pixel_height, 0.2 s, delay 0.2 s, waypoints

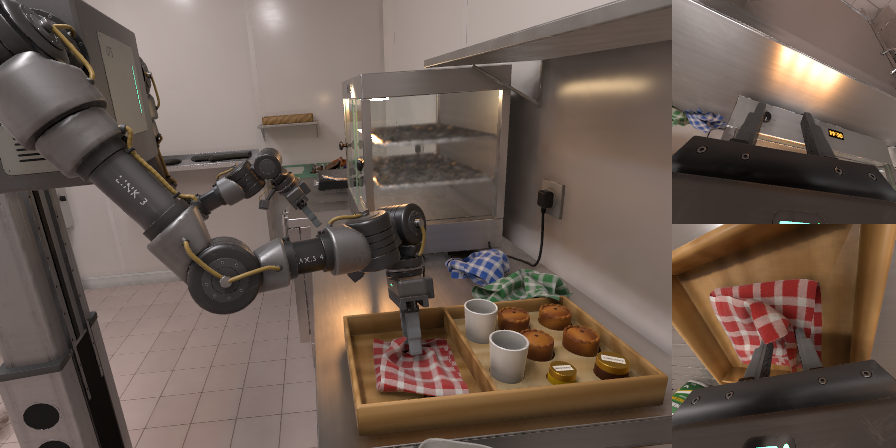R 105 423 618, 5 96 -29, -7 29 95, 33. L -85 339 1131, 52 84 14, -26 0 97, 50. Base. Camera 456, -2 30 95, 100 7 0

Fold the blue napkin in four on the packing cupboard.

R409337035518500501511 L314219117502499500500 B500500501
